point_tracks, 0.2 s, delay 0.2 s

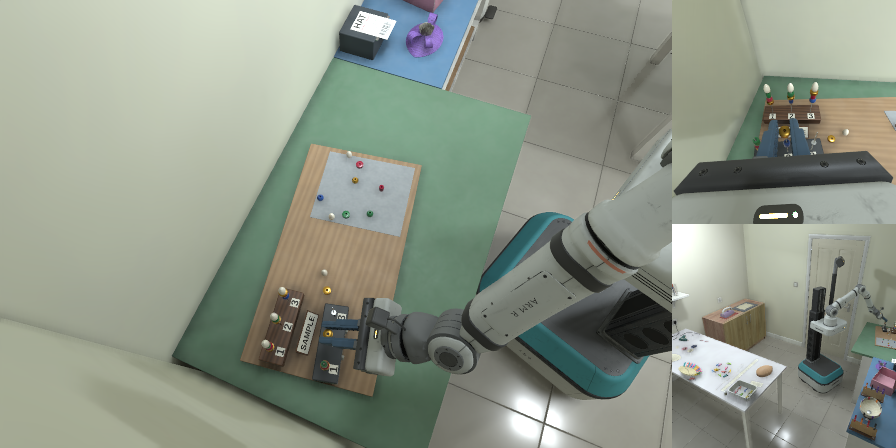R -11 185 752, -81 10 58, 17 -91 38, 16. Camera 900, -5 -39 -92
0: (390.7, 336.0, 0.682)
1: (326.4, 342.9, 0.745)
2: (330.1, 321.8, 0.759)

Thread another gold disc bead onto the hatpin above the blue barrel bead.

0: (389.5, 335.8, 0.688)
1: (326.7, 338.0, 0.754)
2: (328.7, 326.2, 0.762)
